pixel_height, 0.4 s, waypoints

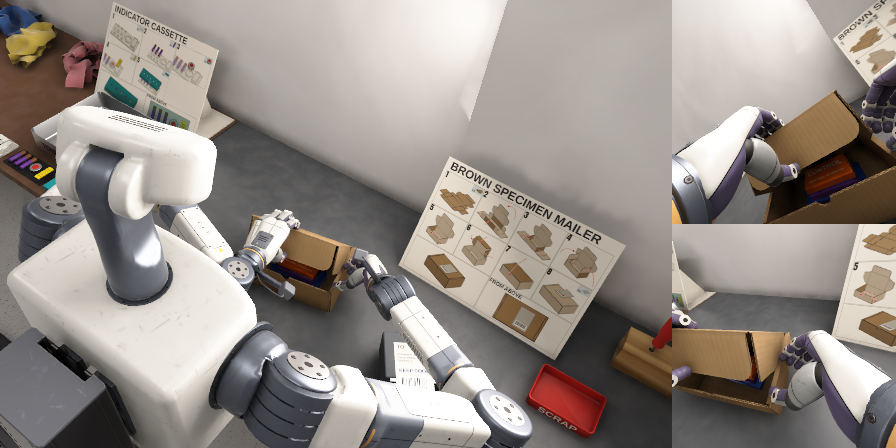R 84 1047 816, -65 71 28, 46 7 89, 44, tips 15 17 124, 21 76 126, 4 76 125, -12 77 122, -28 79 109. L -46 980 855, 25 78 58, -31 63 -72, 53, tips 16 -15 124, 21 -83 125, 4 -83 125, -12 -83 121, -27 -82 109. Base. Camera 1134, 5 73 68, 100 -6 0

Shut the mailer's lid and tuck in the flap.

R342278076498499499499t490501500i500502500m500500501r500500500l500500500 L285253121509500497487t502468492i499517498m500508499r500504500l500502500 B500500500
